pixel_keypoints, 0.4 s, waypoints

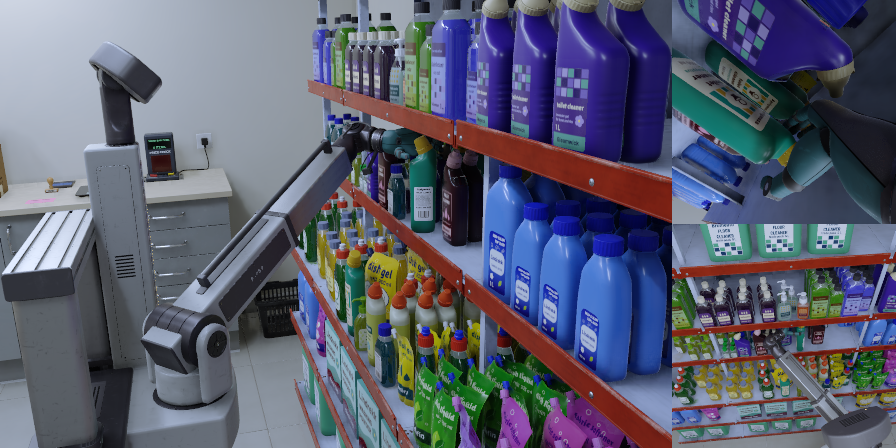R 223 -176 1716, 31 30 -90, 95 -10 29, 78, tips 15 1 122, 21 93 122, 4 94 123, -13 95 119, -28 94 102. Base. Camera 832, -4 -96 -27

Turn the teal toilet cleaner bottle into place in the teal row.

R574398509564415512604412501t500500500i500500500m500500500r500500500l500500500 B500500500
